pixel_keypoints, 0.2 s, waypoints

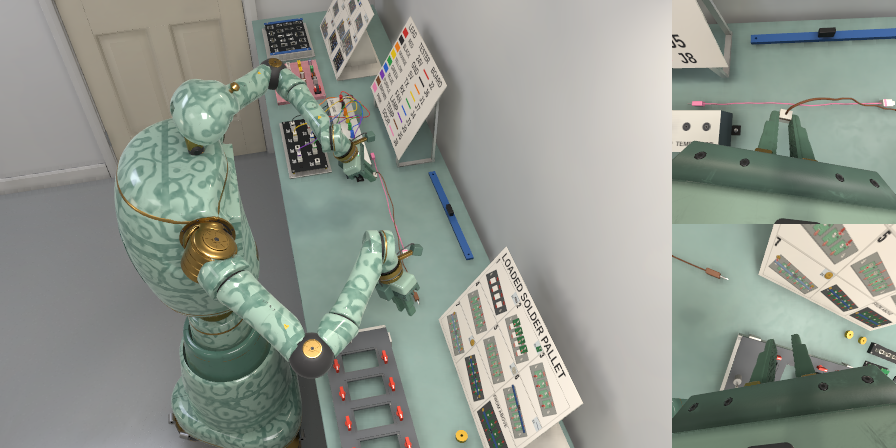R 170 203 1550, 36 72 59, 66 24 -71, 22. L 108 -150 1946, 58 45 68, 0 84 -55, 15. Base. Camera 1448, -5 -68 -73

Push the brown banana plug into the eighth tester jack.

R553574500562620500575628500 L512395499534429502534422497 B500504500
